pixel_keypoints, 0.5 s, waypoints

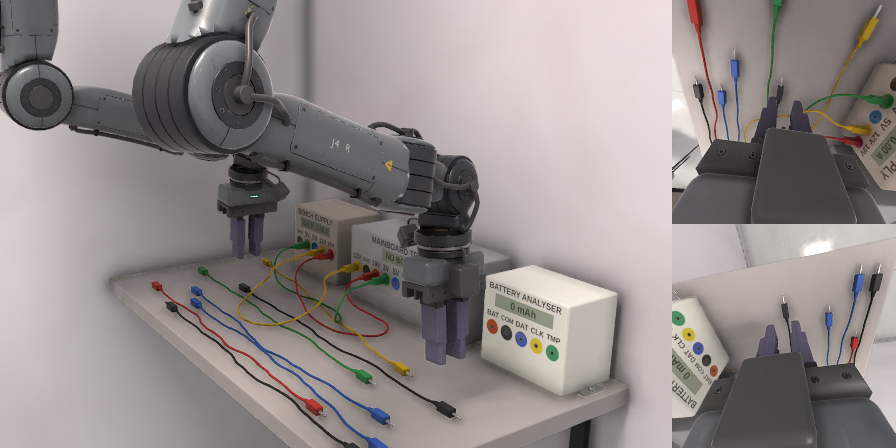R 136 157 975, 4 98 17, -82 13 -55, 22. L -162 46 1414, -6 94 33, 84 -13 53, 22. Base. Camera 476, 1 -97 -25

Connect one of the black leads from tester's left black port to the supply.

R609564495623699494598710495 L410449500418541500397546500 B500500500
